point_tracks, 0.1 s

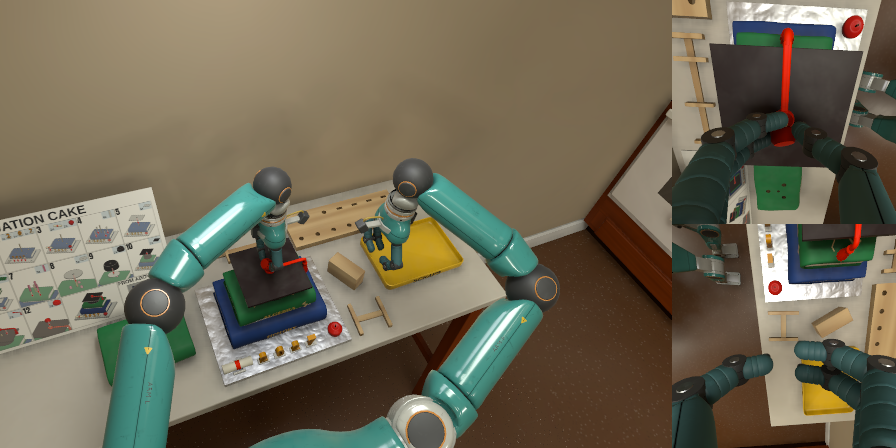R 91 68 1078, -20 64 74, -39 -75 54, 18, tips 0 -18 129, 12 17 131, -12 17 131. L -146 81 1123, -11 65 75, 40 72 -56, 10, tips 0 16 146, 12 -4 144, -12 -18 147. Base. Camera 1133, 11 -64 -76
0: (393.6, 218.6, 0.989)
1: (381.3, 261.9, 1.068)
2: (373.6, 248.2, 1.088)
3: (0.000, -0.018, 0.129)
4: (0.012, 0.017, 0.131)
5: (-0.012, 0.017, 0.131)
10: (270.4, 224.3, 1.033)
11: (271.7, 264.3, 1.115)
12: (267.3, 254.2, 1.132)
13: (0.000, 0.016, 0.146)
14: (0.012, -0.004, 0.144)
15: (-0.012, -0.018, 0.147)
base: (0.000, 0.000, 0.000)

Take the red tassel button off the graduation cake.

0: (387.1, 218.9, 0.985)
1: (377.3, 262.4, 1.064)
2: (369.5, 248.8, 1.084)
3: (0.000, -0.018, 0.130)
10: (270.4, 224.4, 1.033)
11: (271.0, 262.7, 1.118)
12: (268.0, 255.9, 1.129)
13: (0.000, 0.007, 0.142)
14: (0.012, -0.005, 0.143)
15: (-0.012, -0.003, 0.142)
